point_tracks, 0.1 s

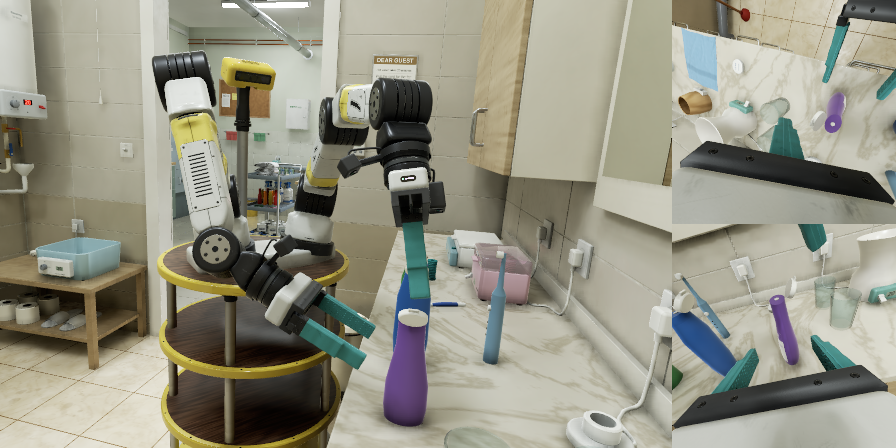R 39 181 642, 85 51 -10, -22 17 -96, 90. L 106 83 532, 6 97 -25, 18 24 95, 0. Camera 408, 5 -98 -19
0: (294.2, 299.6, 0.654)
1: (365.5, 326.5, 0.695)
2: (353.9, 358.5, 0.589)
10: (408.7, 198.4, 0.562)
11: (418.5, 288.9, 0.542)
12: (418.6, 287.5, 0.522)

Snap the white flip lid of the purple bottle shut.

0: (305.3, 307.6, 0.651)
1: (376.2, 334.2, 0.691)
2: (366.5, 367.8, 0.586)
10: (408.7, 202.8, 0.563)
11: (418.5, 293.3, 0.542)
12: (418.6, 292.0, 0.523)
